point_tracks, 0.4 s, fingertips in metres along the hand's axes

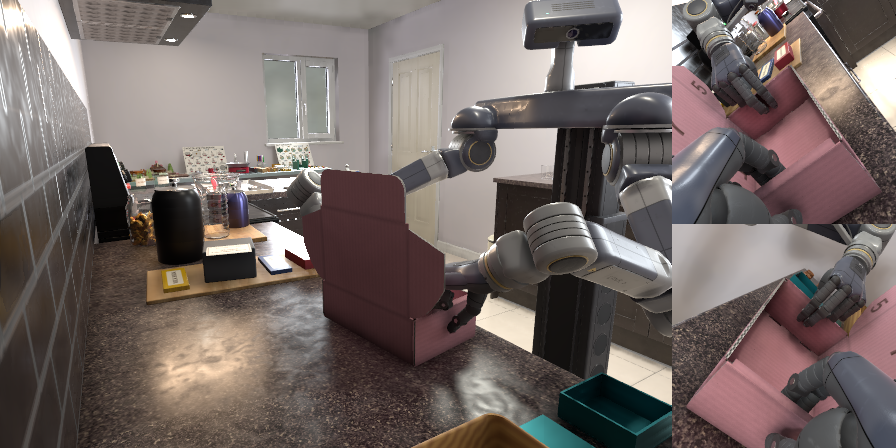R 36 124 847, 10 99 4, 60 -3 -80, 4, tips 16 38 123, 24 56 124, 6 57 123, -10 44 56, -22 42 51. L 178 156 672, -15 90 40, 59 41 -69, 4, tips 15 -38 123, 23 -57 124, 8 -57 124, -10 -45 58, -22 -42 51. Base. Camera 350, -2 -98 -22
0: (347.0, 225.5, 0.842)
1: (349.3, 284.4, 0.856)
2: (356.8, 285.5, 0.837)
3 thumb: (0.016, 0.038, 0.123)
4 index: (0.024, 0.056, 0.124)
5 middle: (0.006, 0.057, 0.123)
6 ring: (-0.010, 0.044, 0.056)
7 little: (-0.022, 0.042, 0.051)
10: (467.4, 255.4, 0.623)
11: (452.5, 325.5, 0.664)
12: (441.0, 317.1, 0.680)
13 thumb: (0.015, -0.038, 0.123)
14 index: (0.023, -0.057, 0.124)
15 middle: (0.008, -0.057, 0.124)
16 ring: (-0.010, -0.045, 0.058)
17 little: (-0.022, -0.042, 0.051)
base: (0.000, 0.000, 0.000)

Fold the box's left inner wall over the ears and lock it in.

0: (346.6, 232.0, 0.843)
1: (350.1, 290.5, 0.859)
2: (356.5, 291.6, 0.843)
3 thumb: (0.020, 0.071, 0.106)
4 index: (0.021, 0.042, 0.117)
5 middle: (0.005, 0.045, 0.116)
6 ring: (-0.010, 0.043, 0.057)
7 little: (-0.021, 0.042, 0.052)
10: (466.3, 271.8, 0.627)
11: (451.3, 339.0, 0.671)
12: (441.6, 331.6, 0.684)
13 thumb: (0.017, -0.053, 0.117)
14 index: (0.023, -0.052, 0.122)
15 middle: (0.006, -0.052, 0.121)
16 ring: (-0.010, -0.043, 0.056)
17 little: (-0.022, -0.042, 0.052)
